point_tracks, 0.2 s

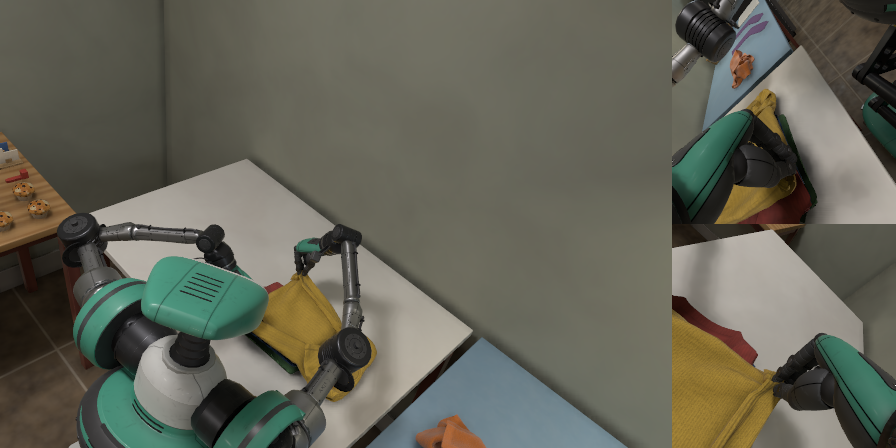R -96 138 1556, -17 77 61, -78 -49 40, 0, tips 14 42 125, 22 53 126, 4 52 126, -12 47 121, -28 49 109. L -255 235 1383, -11 72 68, -78 -49 39, 0, tips 15 -39 125, 22 -49 125, 6 -49 126, -12 -47 122, -28 -49 109. Base. Camera 1197, 18 -77 -61
0: (308.1, 239.3, 1.483)
1: (304.8, 272.1, 1.552)
2: (299.6, 268.5, 1.560)
3: (0.014, 0.042, 0.125)
4: (0.022, 0.053, 0.126)
5: (0.004, 0.052, 0.126)
6: (-0.012, 0.047, 0.121)
7: (-0.028, 0.049, 0.109)
10: (236.1, 283.7, 1.301)
11: (234.0, 311.5, 1.387)
12: (239.5, 315.8, 1.379)
13: (0.015, -0.039, 0.125)
14: (0.022, -0.049, 0.125)
15: (0.006, -0.049, 0.126)
16: (-0.012, -0.047, 0.122)
17: (-0.028, -0.049, 0.109)
base: (0.000, 0.000, 0.000)

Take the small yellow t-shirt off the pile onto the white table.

0: (307.6, 239.2, 1.476)
1: (304.2, 272.1, 1.546)
2: (299.0, 268.5, 1.554)
3: (0.021, 0.084, 0.100)
4: (0.018, 0.027, 0.113)
5: (0.005, 0.039, 0.119)
10: (236.8, 283.0, 1.298)
11: (234.6, 310.8, 1.383)
12: (240.2, 315.1, 1.376)
13: (0.021, -0.083, 0.099)
14: (0.018, -0.025, 0.112)
15: (0.005, -0.036, 0.119)
17: (-0.028, -0.048, 0.109)
